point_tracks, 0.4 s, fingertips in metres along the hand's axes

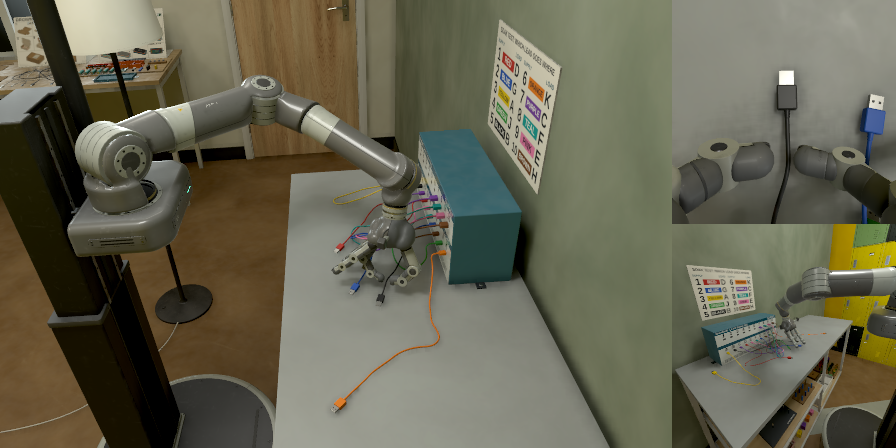R 127 144 1327, -7 93 35, -91 -20 36, 13, tips 0 -19 157, 30 125 157, 0 17 160, -30 125 157. Base. Camera 893, -5 -83 -55
0: (390.7, 236.2, 1.285)
1: (391.9, 282.1, 1.321)
2: (379.4, 278.9, 1.333)
3 thumb: (0.000, -0.019, 0.157)
4 index: (0.030, 0.125, 0.157)
5 middle: (0.000, 0.017, 0.160)
6 ring: (-0.030, 0.125, 0.157)
base: (0.000, 0.000, 0.000)

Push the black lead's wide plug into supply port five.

0: (383.8, 245.1, 1.260)
1: (386.8, 287.1, 1.316)
2: (377.2, 285.0, 1.323)
3 thumb: (0.000, -0.016, 0.156)
4 index: (0.030, 0.123, 0.158)
5 middle: (0.000, 0.011, 0.158)
6 ring: (-0.030, 0.123, 0.159)
